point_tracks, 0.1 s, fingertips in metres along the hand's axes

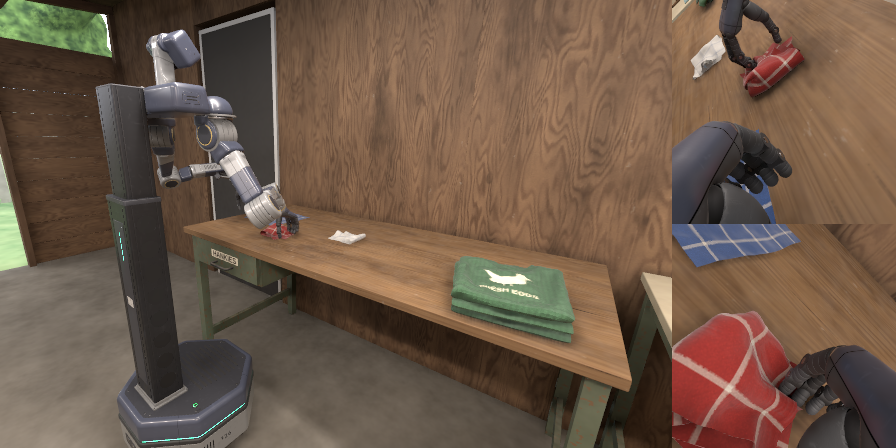R -235 42 1452, -2 96 26, 43 -23 87, 61, tips 15 10 124, 21 87 125, 4 85 125, -12 84 122, -28 86 109. L -487 -81 1666, -2 96 26, -79 -18 59, 52, tips 15 -14 124, 21 -80 125, 4 -81 125, -12 -81 121, -28 -83 109. Base. Camera 1243, 2 -96 -26
0: (283.2, 206.7, 1.420)
1: (278.6, 234.5, 1.417)
2: (288.7, 230.1, 1.487)
3 thumb: (0.015, 0.010, 0.124)
4 index: (0.021, 0.087, 0.125)
5 middle: (0.004, 0.085, 0.125)
6 ring: (-0.012, 0.084, 0.122)
7 little: (-0.028, 0.086, 0.109)
10: (241.4, 185.1, 1.635)
11: (238.6, 206.7, 1.687)
12: (246.9, 208.8, 1.645)
13 thumb: (0.015, -0.014, 0.124)
14 index: (0.021, -0.080, 0.125)
15 middle: (0.004, -0.081, 0.125)
16 ring: (-0.012, -0.081, 0.121)
17 little: (-0.028, -0.083, 0.109)
base: (0.000, 0.000, 0.000)

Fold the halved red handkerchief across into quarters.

0: (283.1, 205.7, 1.419)
1: (278.5, 233.5, 1.416)
2: (288.6, 229.2, 1.485)
4 index: (0.021, 0.086, 0.125)
5 middle: (0.004, 0.084, 0.126)
10: (241.5, 185.1, 1.635)
11: (238.6, 206.7, 1.687)
12: (246.9, 208.8, 1.645)
14 index: (0.021, -0.080, 0.126)
